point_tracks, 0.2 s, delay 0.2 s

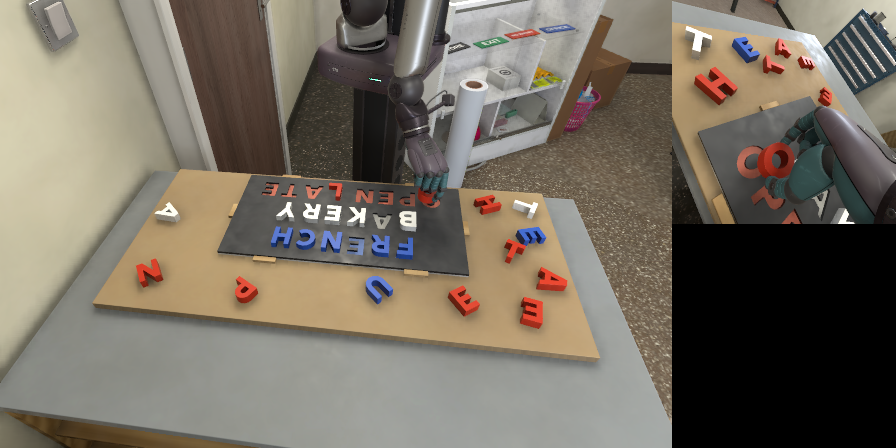R 217 -78 926, 2 70 71, 44 63 -64, 28, tips 15 16 124, 15 73 126, 6 44 63, -10 42 56, -22 41 51. Base. Camera 682, -2 -70 -71
0: (435.8, 146.8, 0.841)
1: (421.5, 183.8, 0.941)
2: (433.5, 195.6, 0.911)
3: (0.015, 0.016, 0.124)
4: (0.015, 0.073, 0.126)
5: (0.006, 0.044, 0.063)
6: (-0.010, 0.042, 0.056)
7: (-0.022, 0.041, 0.051)
base: (0.000, 0.000, 0.000)

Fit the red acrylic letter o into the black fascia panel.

0: (440.4, 149.5, 0.861)
1: (427.6, 187.3, 0.957)
2: (436.1, 195.1, 0.936)
3: (0.016, 0.030, 0.122)
4: (0.017, 0.060, 0.122)
6: (-0.011, 0.042, 0.056)
7: (-0.021, 0.042, 0.052)
